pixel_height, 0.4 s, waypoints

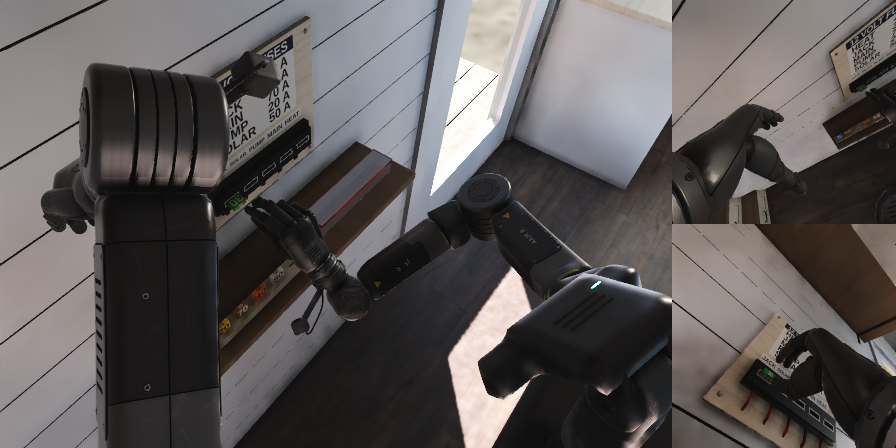R -130 727 614, -78 -9 62, 0 -99 -15, 21, tips 15 29 125, 24 65 125, 6 65 125, -10 40 66, -21 39 60. L -173 401 309, 0 100 0, 79 0 -61, 96, tips 15 12 123, 21 -106 124, 4 -106 125, -13 -107 122, -28 -104 102. Base. Camera 906, 1 77 63, 100 -1 0

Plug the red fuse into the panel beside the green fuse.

R264218179493501492499t500500499i500500500m500500499r500500500l500500500 L142238504500500500500 B500501500
